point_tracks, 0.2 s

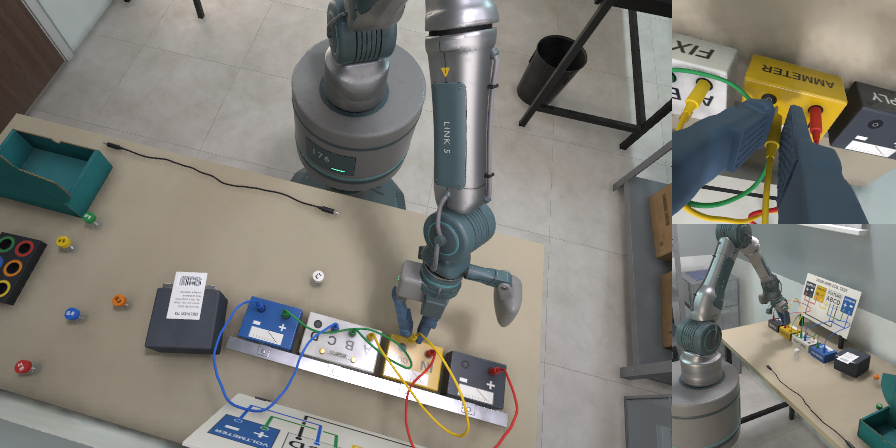R 147 195 726, -11 76 64, 96 24 -12, 10. Base. Camera 830, 4 -42 -91
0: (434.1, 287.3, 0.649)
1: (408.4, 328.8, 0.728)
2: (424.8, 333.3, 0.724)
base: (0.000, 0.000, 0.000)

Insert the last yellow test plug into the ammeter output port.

0: (433.2, 288.1, 0.651)
1: (408.5, 329.6, 0.730)
2: (423.1, 333.6, 0.726)
